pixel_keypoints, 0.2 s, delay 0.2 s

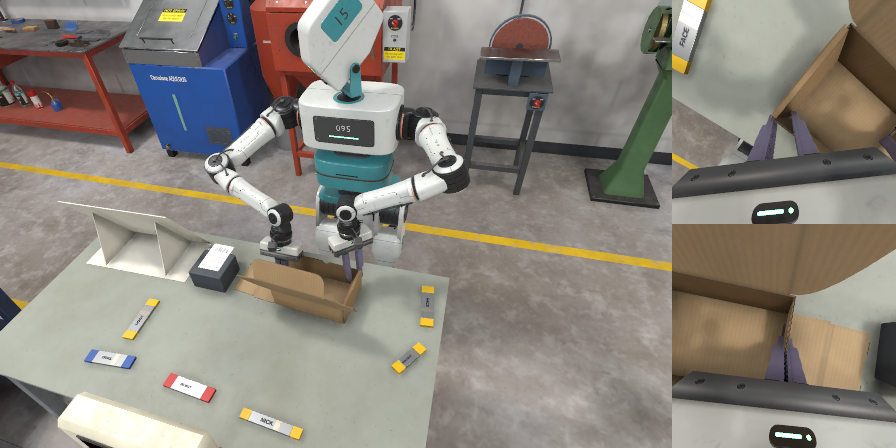R -175 205 1364, -3 90 43, -94 -17 28, 2. L 59 163 1334, 11 80 58, -90 33 -28, 27. Base. Camera 1869, -7 -74 -67

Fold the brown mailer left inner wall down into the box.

R446547507449594509446593506 L518533513514582503525582490 B500500500
